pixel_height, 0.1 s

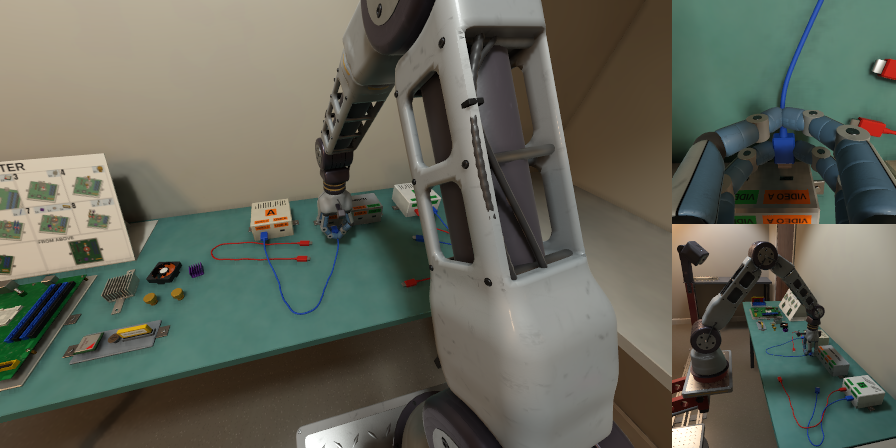R -1 474 525, 2 100 -3, -97 1 -23, 0, tips 18 -6 142, 18 3 141, -18 14 145, -18 -15 146. Base. Head -13 40. Camera 514, 0 64 77, 100 0 0

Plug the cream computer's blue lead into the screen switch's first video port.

R334231040500500500500t500526482i500465473m500453465r500549464 B500500500 E501499
